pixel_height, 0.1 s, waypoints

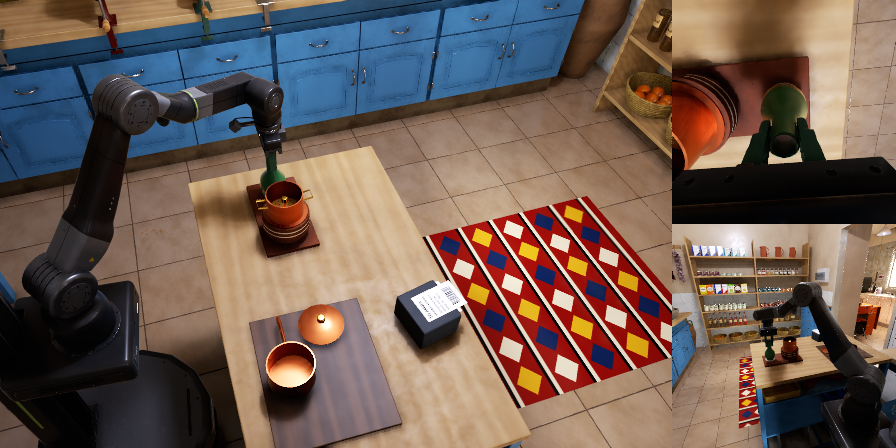R -164 1077 1171, 0 100 0, -30 0 95, 30. Base. Camera 1212, 1 75 66, 100 -2 0

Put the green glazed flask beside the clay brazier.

R270161134500500500472 B500500500
